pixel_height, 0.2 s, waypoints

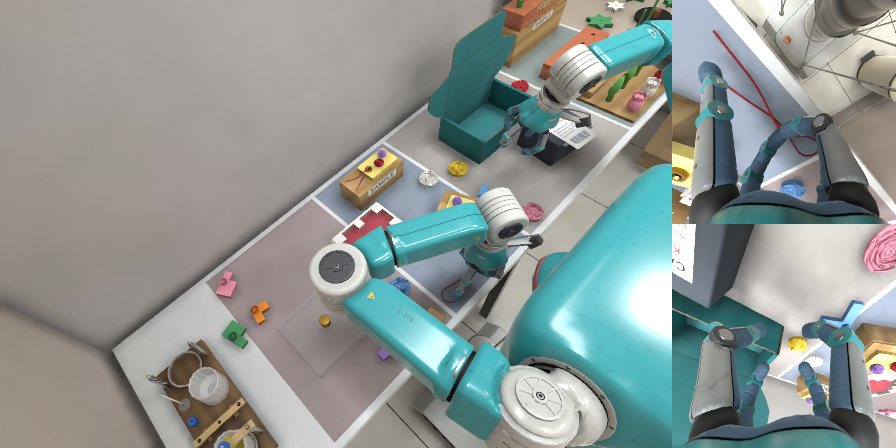R 337 697 678, -21 95 20, -89 -10 -45, 56, tips 0 -35 123, 34 0 123, 0 34 123, -34 0 123. L 209 786 390, 0 100 2, 73 1 -69, 0, tips 0 4 113, 83 0 119, 0 -6 113, -84 0 118. Base. Camera 822, -10 82 56, 99 12 0

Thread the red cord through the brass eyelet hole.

R516138125500499499499t500500500i500500500m500500500r499500500 L480247110511482499500t500494495i504500497m500510493r498500499 B500500500
